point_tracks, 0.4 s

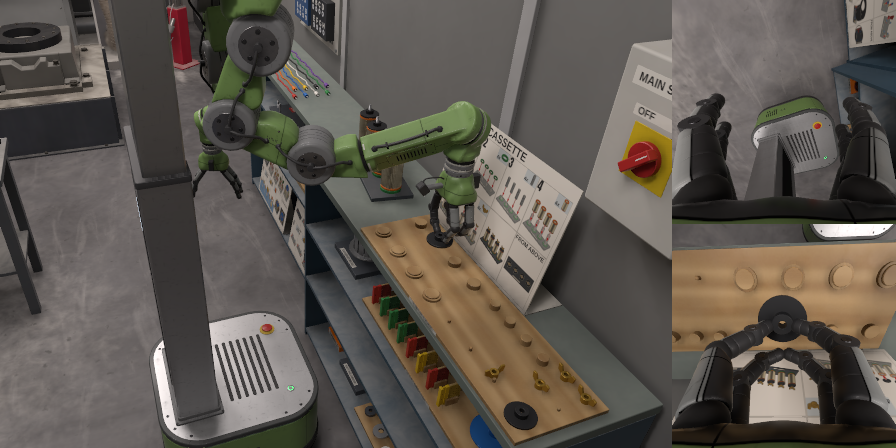R 246 16 1291, -3 83 56, -36 -53 77, 18, tips 18 -18 147, 18 16 146, -18 6 143, -18 -7 143. L -387 -105 1920, -3 82 57, 100 2 1, 126, tips 18 74 147, 18 -74 147, -18 -74 147, -18 74 147. Base. Camera 1622, 3 -82 -57
0: (455.4, 182.7, 1.224)
1: (452.2, 235.2, 1.276)
2: (443.4, 225.7, 1.305)
3: (0.018, -0.018, 0.147)
4: (0.018, 0.016, 0.146)
5: (-0.018, 0.006, 0.143)
6: (-0.018, -0.007, 0.143)
10: (212.5, 157.9, 1.852)
11: (238.3, 191.3, 1.921)
12: (193.2, 190.1, 1.919)
13: (0.018, 0.074, 0.147)
14: (0.018, -0.074, 0.147)
15: (-0.018, -0.074, 0.147)
16: (-0.018, 0.074, 0.147)
base: (0.000, 0.000, 0.000)

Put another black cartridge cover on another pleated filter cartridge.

0: (441.9, 151.2, 1.295)
1: (437.5, 200.3, 1.354)
2: (432.4, 195.1, 1.372)
3: (0.018, -0.009, 0.143)
4: (0.018, 0.002, 0.141)
5: (-0.018, 0.002, 0.142)
6: (-0.018, -0.003, 0.142)
10: (212.5, 157.9, 1.852)
11: (238.4, 191.3, 1.921)
12: (193.2, 190.1, 1.919)
